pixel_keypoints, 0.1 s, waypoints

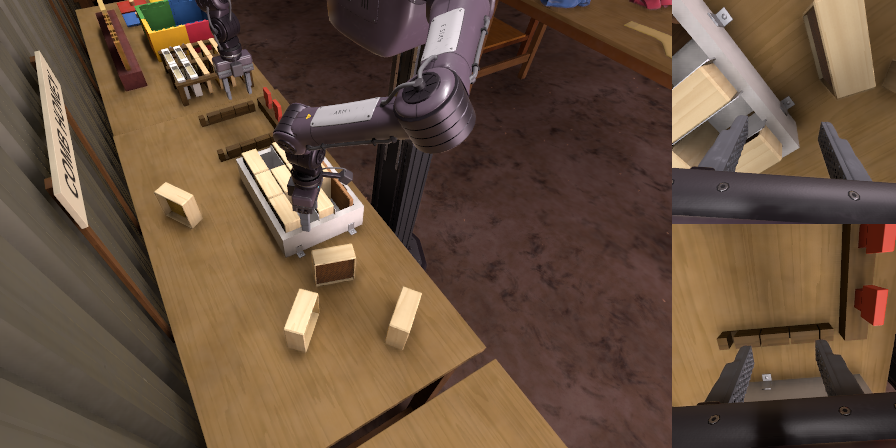R -312 -425 1250, 0 63 78, 88 -38 30, 57. L -65 -21 964, -1 63 78, -20 76 -62, 65. Base. Camera 908, 1 -62 -78

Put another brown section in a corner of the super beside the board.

R395249500392307500414298500 L488459463490531466488490468 B499500500
